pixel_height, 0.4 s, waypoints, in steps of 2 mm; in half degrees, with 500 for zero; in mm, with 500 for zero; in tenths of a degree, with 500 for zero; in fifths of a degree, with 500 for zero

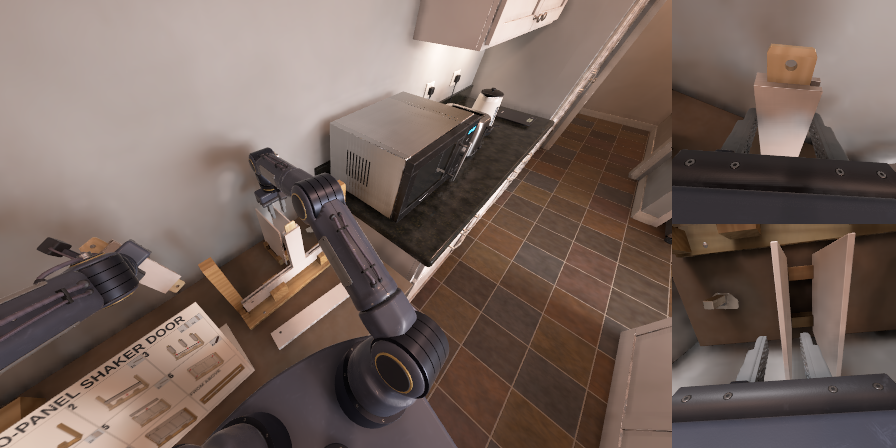R -219 613 598, 1 100 0, -73 1 -68, 36. L -499 457 281, -60 60 52, 52 -20 83, 57. Base. Head -29 49. Camera 1597, 0 75 66, 100 0 0

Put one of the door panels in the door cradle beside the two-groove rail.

R278215481 L123261570500500500490 B500500500 E500500
